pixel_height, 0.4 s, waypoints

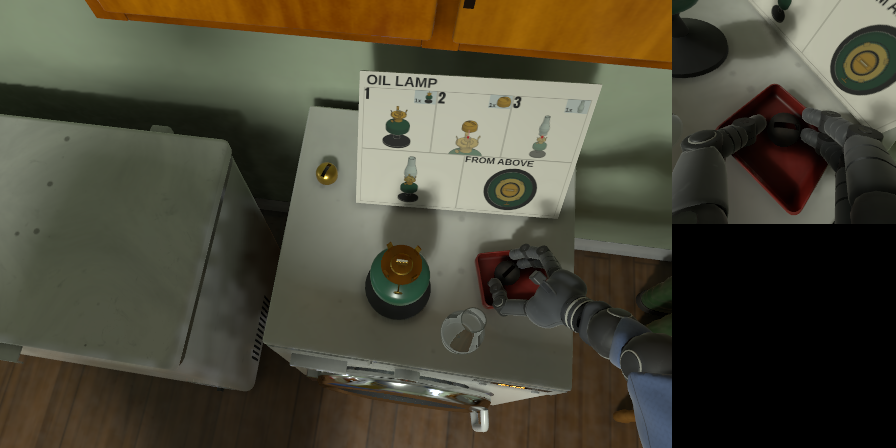R 273 1079 287, -38 73 57, 72 -16 68, 47, tips 0 -35 177, 15 33 178, -15 35 179. Camera 1113, -6 94 34, 100 6 0

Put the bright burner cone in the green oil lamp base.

R510271040499500500501t500501500i500501500m500500499
